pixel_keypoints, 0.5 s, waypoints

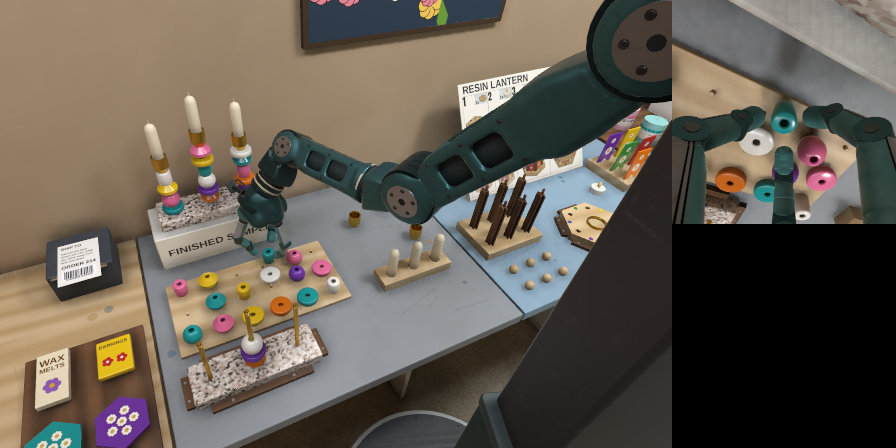R -149 48 934, -2 73 68, 93 -23 28, 40, tips 0 -28 152, 24 14 152, -24 14 152. Base. Camera 730, 3 -73 -68

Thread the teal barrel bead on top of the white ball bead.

R426479514420545514443536512t500501501i499500501m500500501 B500500501
